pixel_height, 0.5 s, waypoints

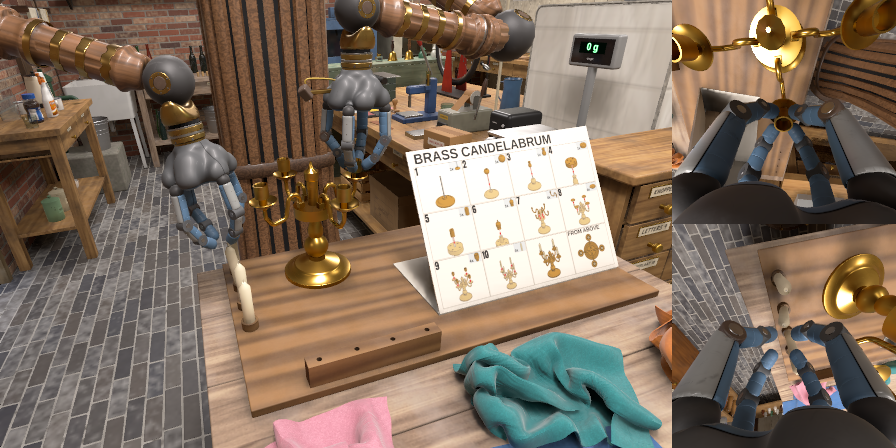R -233 368 725, 17 98 -7, 80 -18 -58, 33, tips 0 -27 179, 27 0 179, 0 26 179, -26 0 179. L 29 276 858, -3 100 -2, -96 -3 28, 26, tips 0 23 179, 23 0 179, 0 -23 179, -21 0 179. Base. Camera 515, -2 44 90, 100 4 0

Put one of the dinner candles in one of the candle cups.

R221233147500500500501t500500500i500500499m500501500r500500500 L355160238500511500481t500489495i484500492m500515493r516500492 B500500500
